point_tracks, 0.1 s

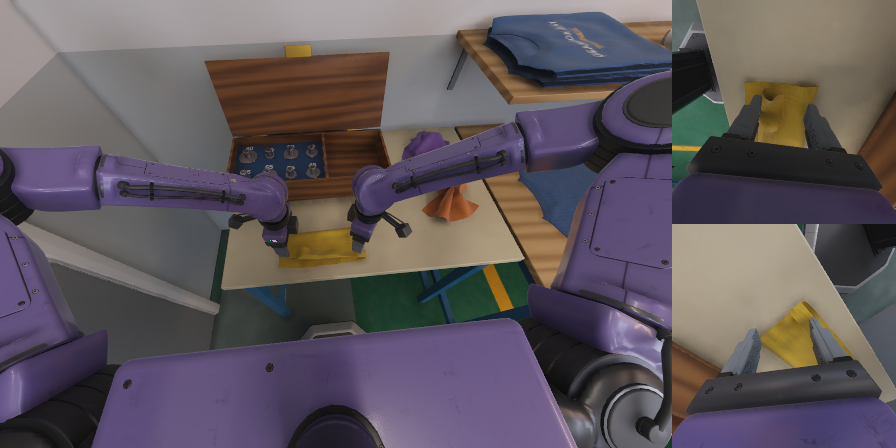R 74 36 622, 0 50 86, -43 78 -46, 69. L -138 50 624, 0 50 87, 4 -86 50, 60. Base. Head -6 60. Camera 608, 0 -50 -87
0: (367.6, 212.3, 0.518)
1: (368.0, 223.5, 0.642)
2: (355.8, 249.5, 0.602)
10: (274.9, 218.5, 0.520)
11: (287.0, 228.3, 0.644)
12: (282.7, 254.6, 0.604)
base: (0.000, 0.000, 0.000)
head: (-0.098, 1.050)

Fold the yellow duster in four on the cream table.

0: (369.6, 210.7, 0.515)
1: (371.7, 224.2, 0.635)
2: (355.3, 246.3, 0.601)
10: (274.9, 216.9, 0.520)
11: (287.4, 228.0, 0.643)
12: (282.2, 252.2, 0.606)
